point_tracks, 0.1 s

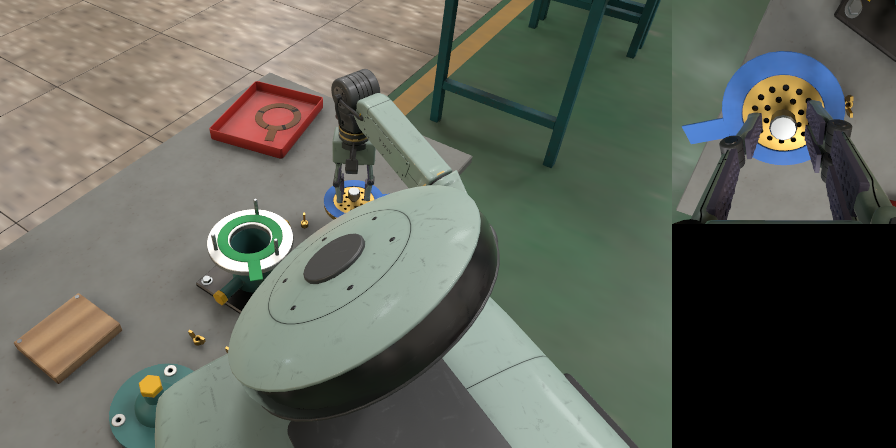R 38 -70 1291, 1 71 71, -99 -7 8, 44. Base. Camera 1004, 0 -70 -71
0: (353.7, 145.0, 1.206)
1: (367.9, 191.0, 1.289)
2: (338.0, 189.1, 1.294)
base: (0.000, 0.000, 0.000)

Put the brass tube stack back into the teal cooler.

0: (353.8, 145.8, 1.208)
1: (367.9, 191.7, 1.290)
2: (338.0, 189.7, 1.295)
